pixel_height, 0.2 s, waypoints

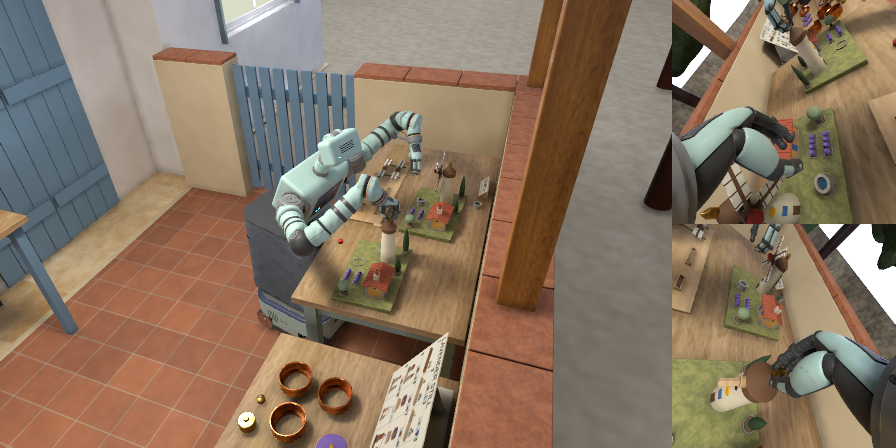R 148 1016 1360, 0 100 0, 88 0 47, 5, tips 12 32 104, 20 49 105, 5 49 105. L 284 1030 1708, 0 100 0, -18 0 98, 23, tips 13 -21 104, 20 -57 106, 5 -57 105. Base. Camera 1231, -3 60 80, 100 4 0

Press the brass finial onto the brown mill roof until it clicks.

R388217219500500500495t502514495i498492497m500492496 L413170202500500500501t500500500i500500500m500500500
